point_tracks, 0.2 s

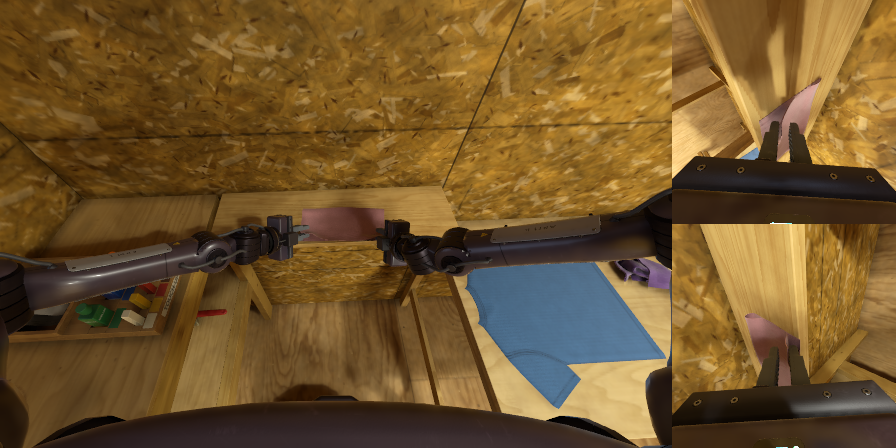R 127 30 752, -25 -17 95, -1 98 17, 13. L -91 21 757, 54 -13 83, 1 -99 -17, 13. Base. Head 0 52. Camera 1635, 0 -62 -79
0: (399.8, 243.9, 0.638)
1: (379.7, 227.9, 0.749)
2: (379.2, 239.1, 0.755)
10: (272.4, 238.0, 0.658)
11: (303.2, 224.8, 0.755)
12: (303.3, 236.0, 0.760)
base: (0.000, 0.000, 0.000)
head: (0.000, 0.900)

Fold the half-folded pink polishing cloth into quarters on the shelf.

0: (400.5, 244.2, 0.634)
1: (380.3, 228.0, 0.745)
2: (379.8, 239.3, 0.751)
10: (271.3, 238.4, 0.655)
11: (302.4, 225.1, 0.751)
12: (302.5, 236.3, 0.757)
head: (-0.001, 0.900)
